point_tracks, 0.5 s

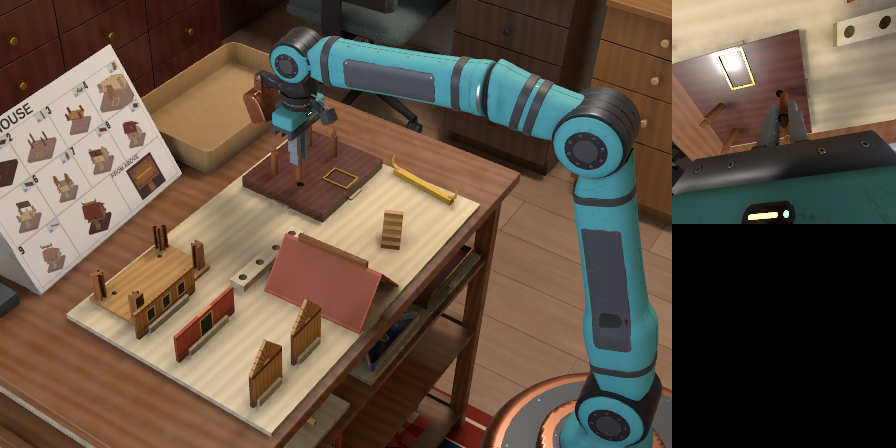R -73 -134 1928, -2 76 64, -56 53 -64, 13. Base. Camera 2116, 2 -76 -64
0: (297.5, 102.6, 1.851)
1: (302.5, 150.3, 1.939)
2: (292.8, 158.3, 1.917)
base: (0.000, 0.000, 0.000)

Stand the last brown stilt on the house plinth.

0: (299.1, 106.1, 1.865)
1: (302.2, 154.7, 1.949)
2: (296.3, 159.7, 1.936)
